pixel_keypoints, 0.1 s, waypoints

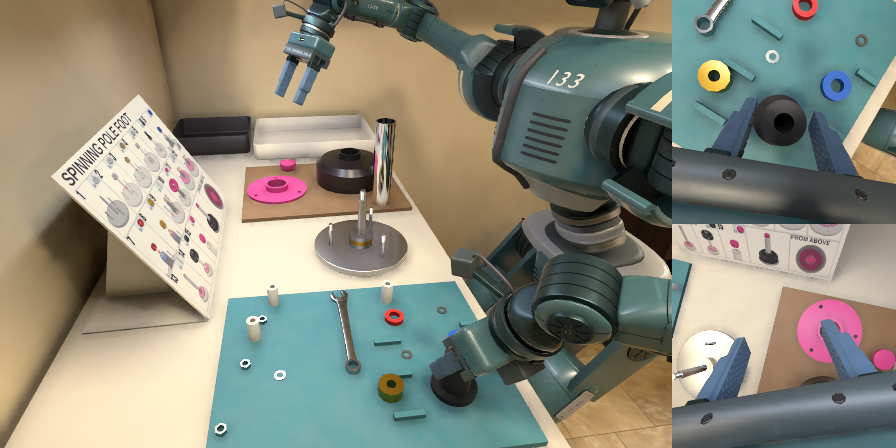R -97 -272 859, -42 88 20, -56 -43 71, 71. L 156 172 520, -24 52 82, 88 -24 41, 52. Base. Camera 477, 0 -86 -52

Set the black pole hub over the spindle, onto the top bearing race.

R477223500464312500443299499 L678659501630694486611707517 B500500500
